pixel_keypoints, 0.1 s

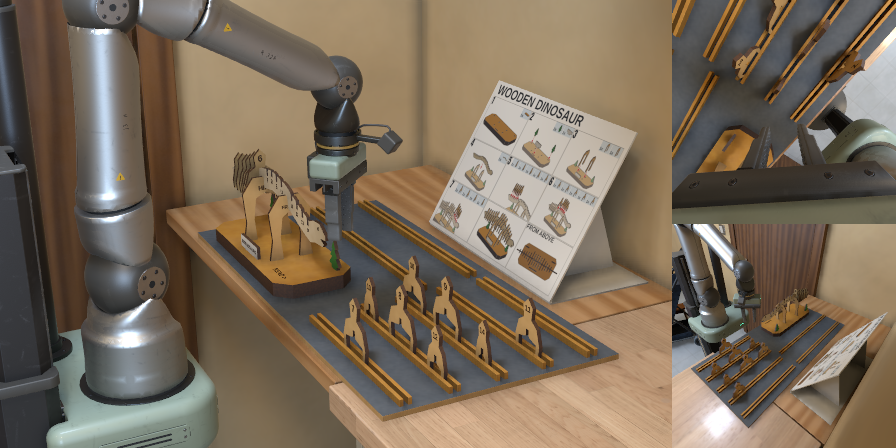R 7 5 1691, 3 94 35, -39 33 -86, 34. Base. Camera 750, -3 -94 -34

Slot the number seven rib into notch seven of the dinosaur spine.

R507418473519525473502543474 B500500500
